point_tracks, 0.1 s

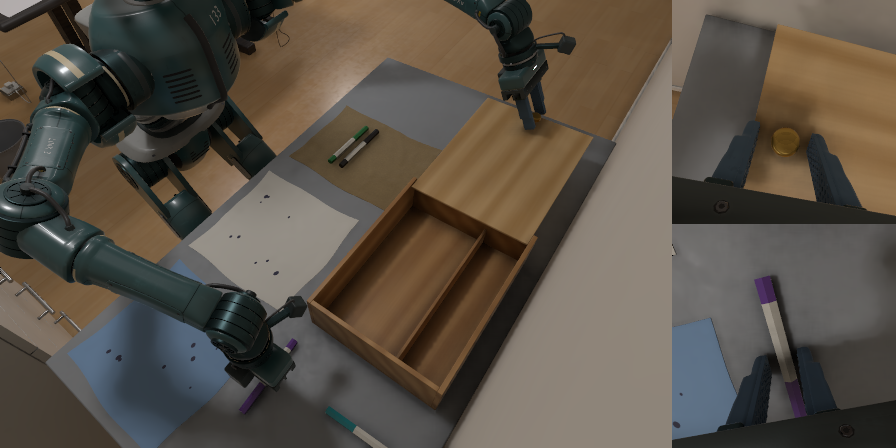R -113 246 729, 6 58 81, 82 43 -37, 25. L 414 -224 927, 45 74 51, -61 67 -44, 44. Base. Camera 739, -6 -59 -80
0: (250.4, 346.6, 0.632)
1: (255.6, 365.2, 0.737)
2: (276.7, 380.8, 0.721)
10: (519.7, 62.8, 0.866)
11: (527.0, 124.5, 0.913)
12: (539.7, 107.2, 0.941)
base: (0.000, 0.000, 0.000)

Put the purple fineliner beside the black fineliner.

0: (250.4, 346.5, 0.632)
1: (256.8, 365.9, 0.736)
2: (275.4, 379.9, 0.721)
10: (519.1, 62.8, 0.867)
11: (527.5, 123.7, 0.914)
12: (539.2, 107.7, 0.940)
